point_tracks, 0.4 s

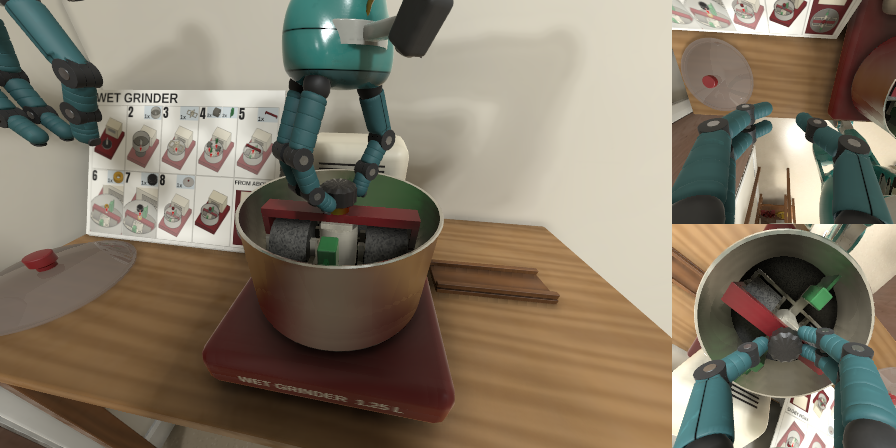R 4 -36 225, 0 85 53, -82 30 -49, 31, tips 0 -25 145, 12 23 146, -12 24 147. L -260 -94 213, 0 84 54, 99 9 -14, 26, tips 0 22 146, 12 -21 147, -12 -21 146. Base. Head -2 32. Camera 275, 0 -85 -53
0: (341.2, 32.6, 0.162)
1: (358.9, 182.0, 0.238)
2: (317.5, 193.5, 0.213)
3: (0.000, -0.025, 0.145)
4: (0.012, 0.023, 0.146)
5: (-0.012, 0.024, 0.147)
10: (-56.1, -69.9, 0.149)
11: (81.6, 125.7, 0.210)
12: (42.6, 124.1, 0.217)
13: (0.000, 0.022, 0.146)
14: (0.012, -0.021, 0.147)
15: (-0.012, -0.021, 0.146)
base: (0.000, 0.000, 0.000)
head: (-0.042, 0.559)

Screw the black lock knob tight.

0: (341.4, 16.1, 0.158)
1: (362.2, 172.8, 0.236)
2: (313.5, 185.2, 0.207)
3: (0.000, -0.030, 0.146)
4: (0.012, 0.026, 0.146)
5: (-0.012, 0.029, 0.147)
10: (-55.0, 34.3, 0.186)
11: (68.2, 175.5, 0.245)
12: (20.8, 171.8, 0.254)
13: (0.000, 0.032, 0.146)
14: (0.012, -0.031, 0.147)
15: (-0.012, -0.031, 0.146)
